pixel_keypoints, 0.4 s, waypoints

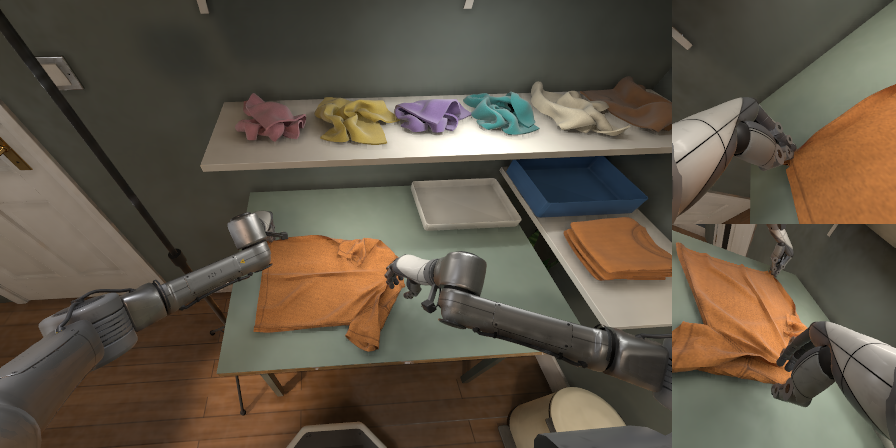R 174 175 783, 1 65 76, -64 -58 50, 28, tips 15 28 134, 25 73 135, 7 73 135, -11 73 131. L -213 44 939, -1 58 81, 8 81 -58, 0, tips 18 -46 134, 26 -53 135, 6 -52 136, -11 -52 131. Base. Camera 1574, 0 -65 -76

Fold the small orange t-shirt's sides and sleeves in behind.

R565577481564618488551605478t501500500i500500500m500500500r500500500 L427485500t505462477i492524487m499513492r500499500
